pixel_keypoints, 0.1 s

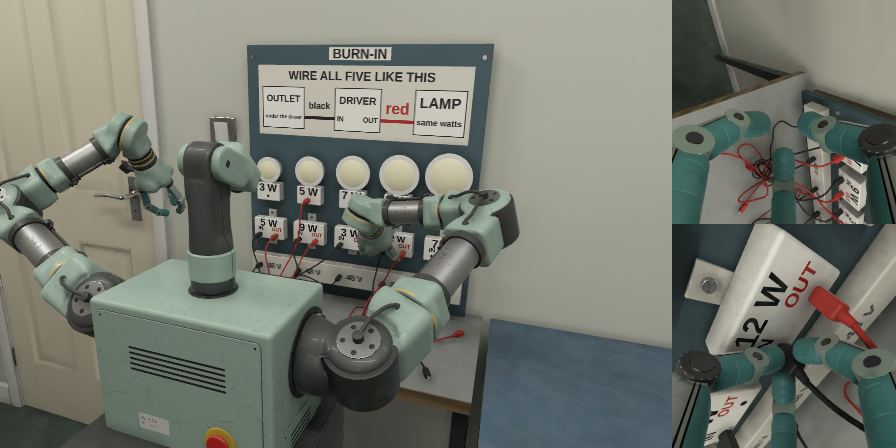R 122 65 1240, 26 37 89, -22 92 -32, 11, tips 0 -8 142, 15 8 145, -14 8 145. L -419 -44 1222, 17 66 73, -8 -73 68, 24, tips 0 20 146, 17 -10 147, -17 -10 147. Base. Camera 583, 2 -96 -28

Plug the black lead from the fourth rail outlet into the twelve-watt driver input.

R534503474545520477542542474t500498500i501501500m499501500 L316421499338465497335480501i500500500m500500500 B500500500
